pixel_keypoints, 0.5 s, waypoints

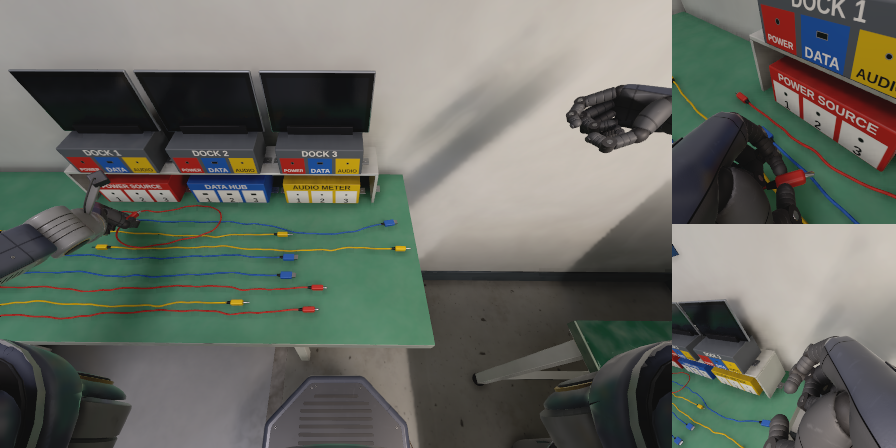R 383 -141 435, -81 46 36, -19 -80 58, 11, tips 17 29 107, 18 66 108, 6 43 74, -10 40 66, -22 39 60. L -510 -11 686, 23 15 96, 89 36 -27, 1, tips 18 -35 106, 19 -58 108, 7 -45 63, -10 -43 56, -22 -42 51. Base. Head 0 54. Camera 1410, 0 -59 -81

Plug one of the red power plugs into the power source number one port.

R831296500745377496730357503t500500500i500499500m500500500r500500500l500500500 L208475526263488529259486523t501489494i502512493r500500500l500500500 B500500500 E499499
